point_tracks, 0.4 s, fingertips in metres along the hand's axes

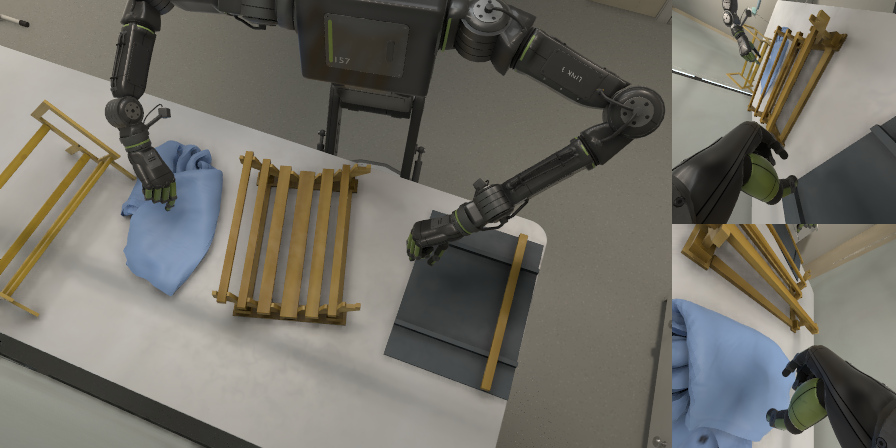R -433 -61 1327, -26 70 66, 78 55 -28, 34, tips 15 13 125, 15 80 125, 6 43 75, -10 40 67, -21 39 60. L 195 78 1237, -12 77 62, 97 22 -8, 15, tips 15 -26 124, 15 -68 126, 7 -43 74, -10 -40 66, -21 -40 59. Base. Camera 2009, -1 -44 -90
0: (159.6, 159.4, 1.248)
1: (149.7, 192.0, 1.335)
2: (164.9, 203.8, 1.320)
3 thumb: (0.015, 0.013, 0.125)
4 index: (0.015, 0.080, 0.125)
5 middle: (0.006, 0.043, 0.075)
6 ring: (-0.010, 0.040, 0.067)
7 little: (-0.021, 0.039, 0.060)
10: (433.3, 216.0, 1.162)
11: (428.4, 258.8, 1.236)
12: (413.3, 255.4, 1.238)
13 thumb: (0.015, -0.026, 0.124)
14 index: (0.015, -0.068, 0.126)
15 middle: (0.007, -0.043, 0.074)
16 ring: (-0.010, -0.040, 0.066)
17 little: (-0.021, -0.040, 0.059)
base: (0.000, 0.000, 0.000)

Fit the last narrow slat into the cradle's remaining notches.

0: (159.6, 159.4, 1.248)
1: (149.8, 192.0, 1.335)
2: (164.9, 203.7, 1.320)
4 index: (0.015, 0.081, 0.125)
6 ring: (-0.010, 0.040, 0.066)
7 little: (-0.021, 0.040, 0.059)
10: (459.5, 227.9, 1.157)
11: (452.6, 270.2, 1.231)
12: (437.6, 266.3, 1.235)
13 thumb: (0.015, -0.026, 0.125)
